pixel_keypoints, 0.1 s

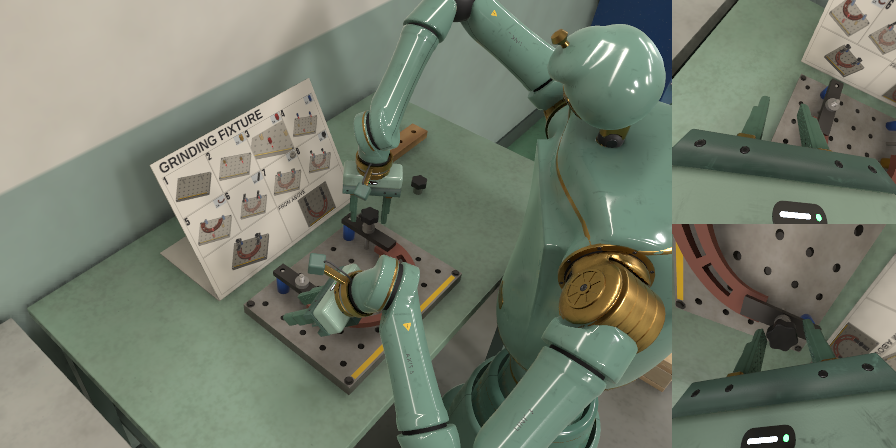R 66 -17 1226, -3 72 69, -100 -7 2, 50. L -61 140 1007, -67 25 70, 45 -60 65, 39. Base. Camera 960, 3 -72 -70

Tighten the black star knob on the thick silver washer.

R536417500549487500514485499 L512606500 B500500500
